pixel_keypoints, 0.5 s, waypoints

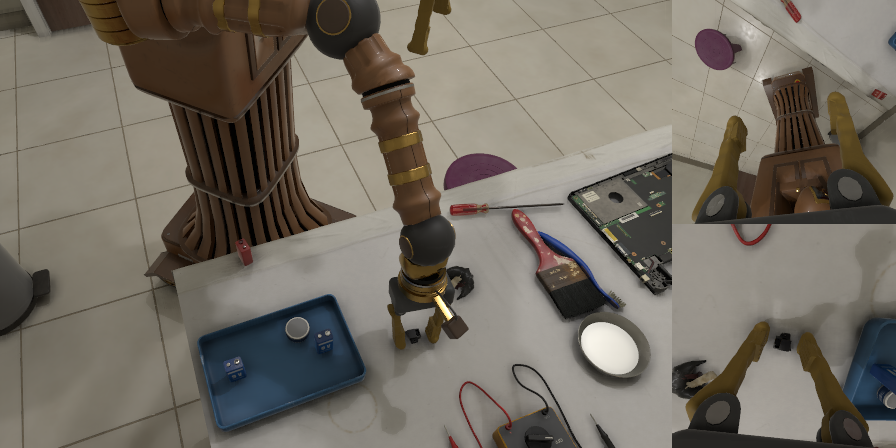R 127 175 833, 3 74 67, -98 15 -12, 37. L 145 -306 807, -1 59 81, -42 73 -54, 100. Camera 792, 1 -59 -81

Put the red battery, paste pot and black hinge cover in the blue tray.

R584589503588661501569666504 L606112500580235500605173500
